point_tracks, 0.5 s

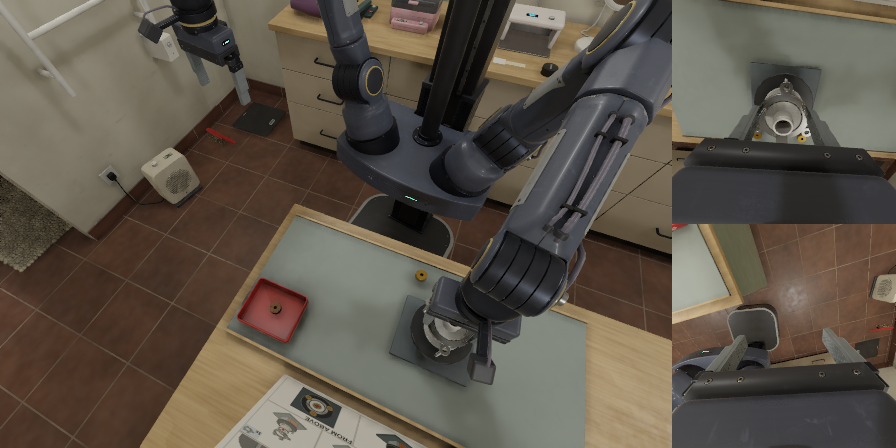R -234 -283 636, 2 53 85, -82 -47 32, 110. L 193 171 510, 2 53 85, -92 -32 22, 68. Base. Camera 662, -2 -53 -84
0: (199.5, 24.5, 0.535)
1: (245.2, 97.5, 0.616)
2: (200.9, 77.0, 0.657)
10: (477.8, 303.1, 0.409)
11: (424.7, 315.2, 0.520)
12: (477.8, 336.2, 0.500)
base: (0.000, 0.000, 0.000)

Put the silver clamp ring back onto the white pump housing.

0: (199.6, 24.4, 0.535)
1: (245.2, 97.6, 0.616)
2: (200.9, 77.0, 0.657)
10: (473.6, 306.0, 0.422)
11: (424.8, 318.0, 0.532)
12: (472.0, 336.8, 0.514)
